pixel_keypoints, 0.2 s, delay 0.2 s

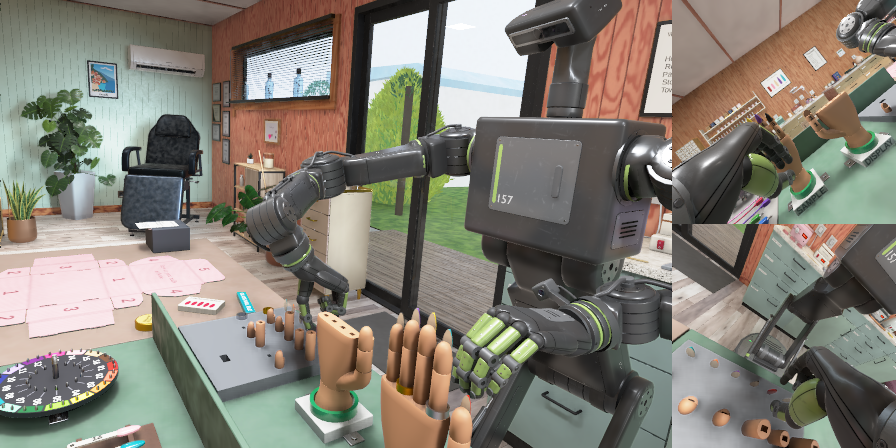R -28 179 806, -7 98 20, 90 -3 44, 14, tips 15 27 125, 15 67 125, 7 44 74, -10 40 66, -21 39 60. L 156 183 516, -67 74 -5, 67 64 38, 8, tips 15 -36 124, 21 -58 125, 4 -58 125, -12 -58 122, -28 -60 109. Camera 1218, 6 -98 -21

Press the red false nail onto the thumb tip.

R487555501476652502491648499t500500500i500500500m500499500r500500500l500500500 L699618500638739498627725502t500500500i500500500m500500501
